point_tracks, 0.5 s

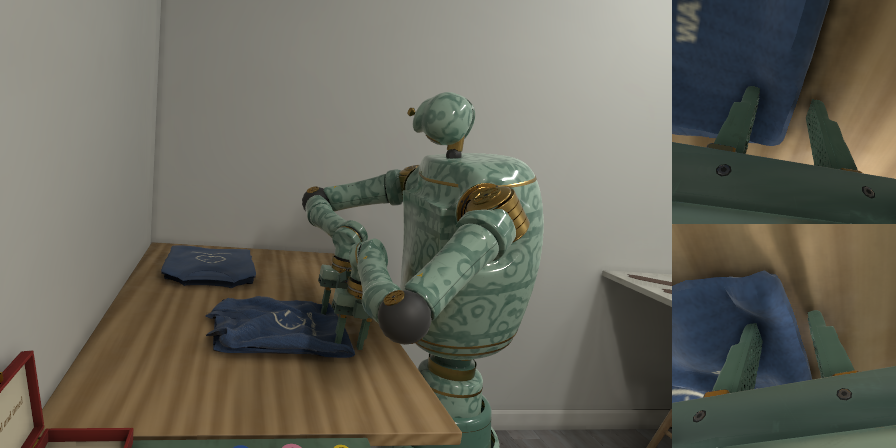R -6 236 1391, -21 96 18, 96 17 22, 42. L 31 277 1210, -21 96 17, 96 17 21, 42. Base. Camera 1319, 11 -98 -19
0: (342.0, 268.8, 1.369)
1: (321.5, 309.5, 1.384)
2: (343.6, 312.5, 1.397)
10: (359.3, 293.1, 1.190)
11: (361.0, 343.0, 1.217)
12: (335.4, 339.8, 1.204)
base: (0.000, 0.000, 0.000)

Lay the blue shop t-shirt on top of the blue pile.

0: (342.1, 269.9, 1.369)
1: (321.7, 310.6, 1.384)
2: (343.8, 313.6, 1.398)
10: (358.9, 294.5, 1.190)
11: (360.5, 344.3, 1.217)
12: (335.0, 341.1, 1.204)
